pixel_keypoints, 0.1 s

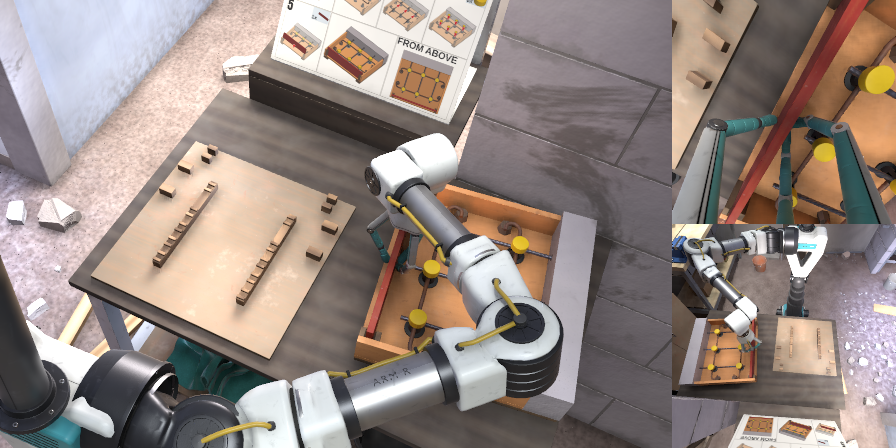R 115 71 1408, -10 58 81, 94 33 -12, 11, tips 0 -18 199, 8 6 198, -4 6 199. Base. Camera 1243, 6 -57 -82

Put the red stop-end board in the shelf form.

R574483479550535481573547479t500494501i510505500m489504500 B500500500
